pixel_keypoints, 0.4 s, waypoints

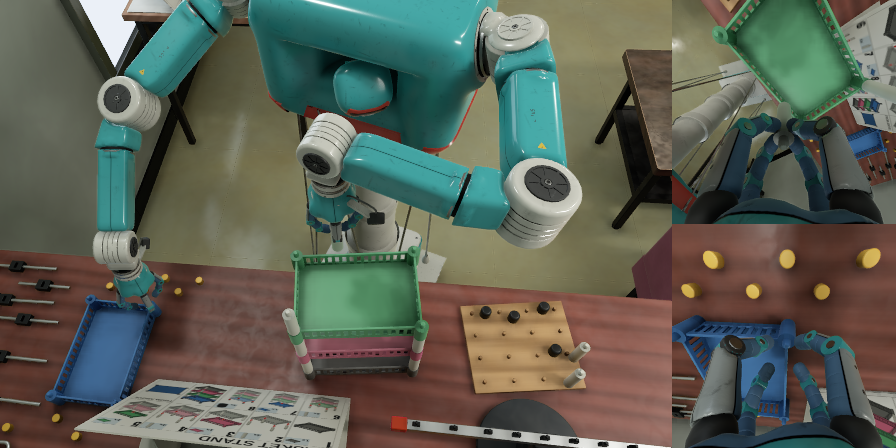R -448 176 1207, -3 60 80, 62 64 -46, 35, tips 0 -24 123, 24 0 123, 0 25 123, -25 0 123. L 0 5 900, 6 53 84, 11 84 -54, 14, tips 0 13 122, 13 0 122, 0 -14 122, -14 0 122. Base. Camera 1168, -6 -53 -85

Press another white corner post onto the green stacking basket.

R294570500t500500500i500500500m500500499r500500500 L446442521456509523455495515t500469473i459500458m500542457r541500458
